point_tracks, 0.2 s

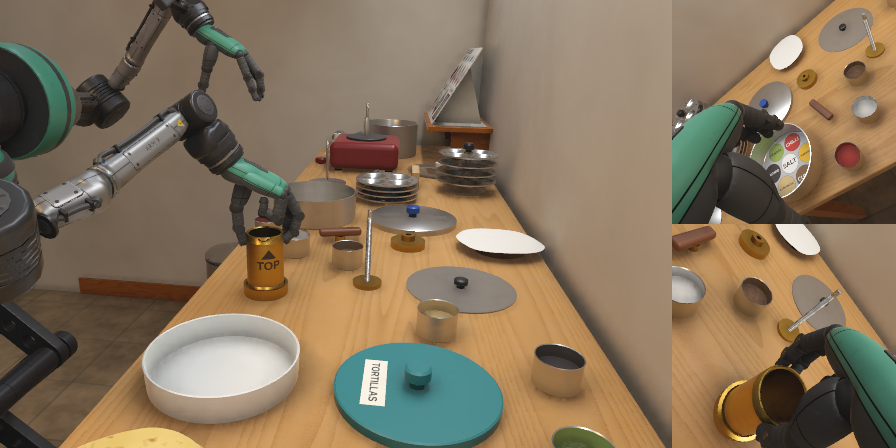R -114 19 849, -1 95 31, 95 -9 29, 52, tips 16 12 125, 24 79 126, 6 80 125, -10 43 55, -22 42 51. L -220 -267 1079, -2 95 31, -99 -6 11, 96, tips 15 12 123, 21 -106 124, 4 -106 125, -13 -107 122, -28 -104 102. Base. Camera 384, 2 -95 -31
0: (261.5, 161.2, 0.812)
1: (241.6, 236.7, 0.838)
2: (286.2, 232.5, 0.859)
3: (0.016, 0.012, 0.125)
4: (0.024, 0.079, 0.126)
5: (0.006, 0.080, 0.125)
6: (-0.010, 0.043, 0.055)
7: (-0.022, 0.042, 0.051)
10: (225.0, 30.7, 1.041)
11: (200.4, 92.1, 1.085)
12: (255.2, 93.8, 1.072)
13: (0.015, 0.012, 0.123)
14: (0.021, -0.106, 0.124)
15: (0.004, -0.106, 0.125)
16: (-0.013, -0.107, 0.122)
17: (-0.028, -0.104, 0.102)
base: (0.000, 0.000, 0.000)

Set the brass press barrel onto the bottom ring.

0: (262.7, 163.0, 0.815)
1: (247.2, 236.6, 0.849)
2: (283.2, 235.8, 0.854)
3: (0.019, 0.043, 0.118)
4: (0.023, 0.066, 0.124)
5: (0.006, 0.064, 0.121)
6: (-0.011, 0.044, 0.055)
7: (-0.021, 0.041, 0.051)
10: (225.4, 30.9, 1.042)
11: (200.8, 92.3, 1.086)
12: (255.5, 94.0, 1.073)
